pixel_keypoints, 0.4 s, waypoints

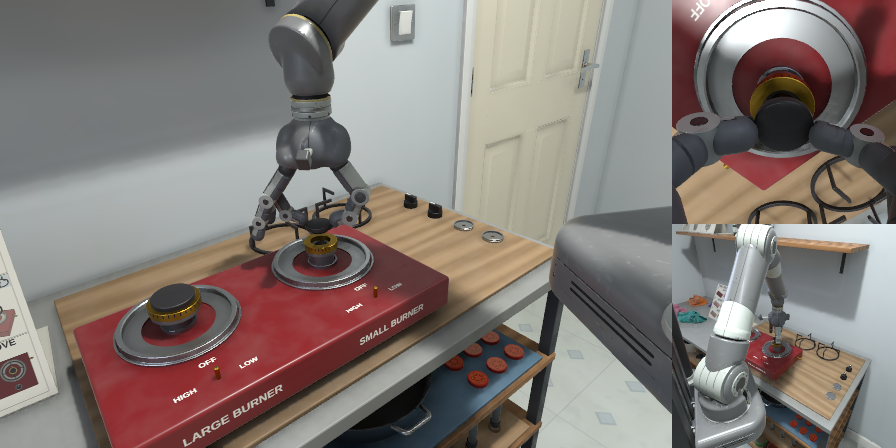R -28 -1 735, 4 90 43, -99 -3 16, 35, tips 0 -30 158, 30 95 177, 0 28 160, -30 94 176. Base. Camera 1289, -6 -90 -43

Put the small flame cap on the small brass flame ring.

R479409510495513512472511509t500507497i500500500m500489496r500500500 B500500500
